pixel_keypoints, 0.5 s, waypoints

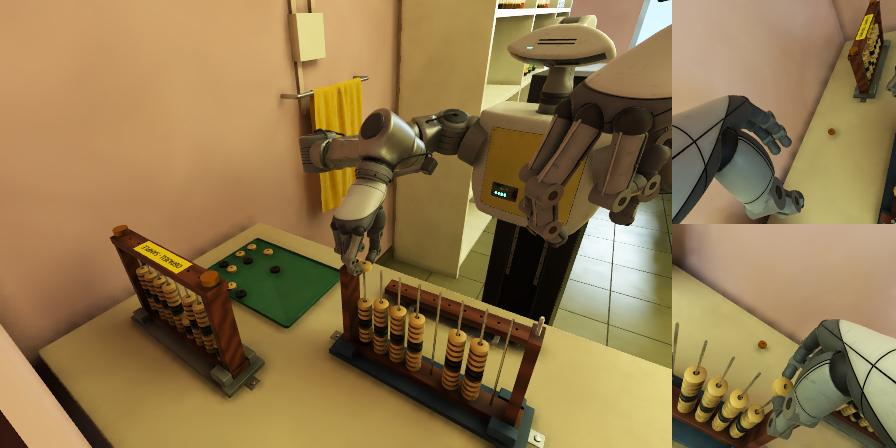R 49 75 600, 6 92 39, -59 35 -73, 11, tips 17 32 122, 18 71 124, 7 48 73, -11 44 65. L 202 -8 281, 6 87 49, 96 -18 19, 54, tips 13 -16 134, 26 -86 135, 6 -86 135, -11 -44 71. Base. Camera 577, -6 -87 -49

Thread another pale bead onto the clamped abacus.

R525471506530564499524571513t499503499i500497499m500500500r500500499 L801238500t500501500i500500500m500500500r500500500 B500500500
